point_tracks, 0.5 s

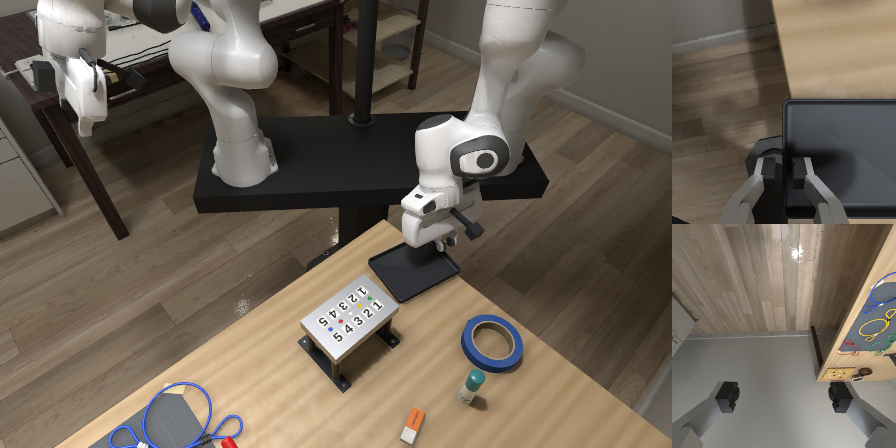R -437 -183 724, -30 79 53, 62 58 -52, 80. L 250 43 979, 20 87 45, -87 37 -34, 14. Camera 799, 0 -67 -74
0: (72.6, 40.7, 0.661)
1: (65.3, 100.5, 0.750)
2: (83.9, 127.6, 0.698)
10: (440.7, 194.0, 0.926)
11: (439.5, 244.8, 0.974)
12: (451.3, 238.9, 0.985)

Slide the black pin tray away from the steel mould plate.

0: (72.8, 40.6, 0.661)
1: (65.5, 100.4, 0.750)
2: (84.0, 127.5, 0.699)
10: (438.9, 200.3, 0.940)
11: (437.8, 250.0, 0.988)
12: (449.5, 244.2, 1.000)
